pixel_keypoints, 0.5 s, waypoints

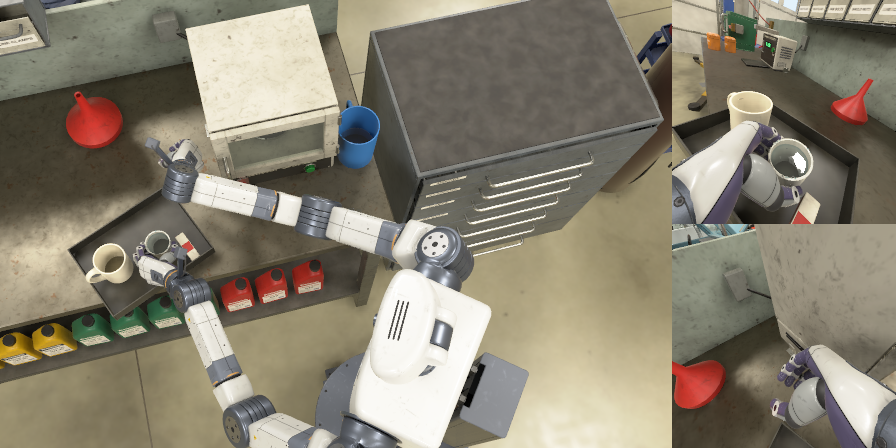R -415 -169 1778, -63 1 78, 57 -67 47, 26, tips 15 26 124, 21 68 125, 4 67 125, -13 68 122, -27 70 109. L -450 56 1819, -5 -51 86, 100 -2 4, 51, tips 16 -12 124, 22 -78 126, 4 -78 126, -12 -72 122, -28 -73 109. Base. Camera 1794, 3 -34 -94

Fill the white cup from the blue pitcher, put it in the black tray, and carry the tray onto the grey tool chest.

R356391500t500500500i500500500l500500500 L316570500335531500313532500t500486499i499508499m500505499r501502499l500500500 B500500500
